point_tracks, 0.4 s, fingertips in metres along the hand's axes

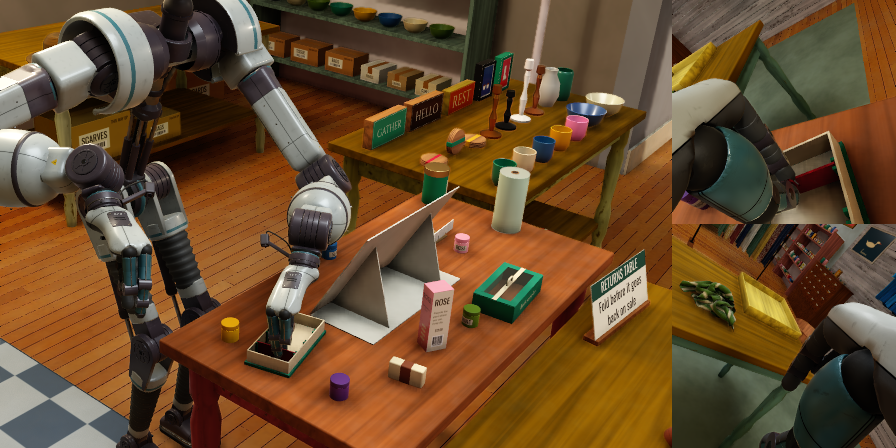R -348 136 1452, 3 99 12, 51 9 -86, 30, tips 21 23 153, 22 93 155, 8 54 93. L -112 253 1735, -6 94 32, 21 -30 93, 0, tips 22 -48 153, 25 -69 155, 9 -56 78. Base. Camera 1039, 6 -89 -44
0: (128.5, 232.7, 1.437)
1: (128.3, 299.3, 1.473)
2: (137.1, 304.3, 1.430)
3 thumb: (0.021, 0.023, 0.153)
4 index: (0.022, 0.093, 0.155)
5 middle: (0.008, 0.054, 0.093)
10: (283.0, 292.2, 1.696)
11: (281.7, 343.6, 1.744)
12: (279.1, 347.9, 1.726)
13 thumb: (0.022, -0.048, 0.153)
14 index: (0.025, -0.069, 0.155)
15 middle: (0.009, -0.056, 0.078)
base: (0.000, 0.000, 0.000)

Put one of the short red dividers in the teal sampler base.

3 thumb: (0.021, 0.022, 0.153)
5 middle: (0.009, 0.054, 0.093)
10: (283.0, 292.3, 1.696)
11: (282.0, 343.2, 1.747)
12: (278.8, 348.5, 1.723)
13 thumb: (0.022, -0.040, 0.153)
14 index: (0.024, -0.076, 0.155)
15 middle: (0.009, -0.055, 0.086)
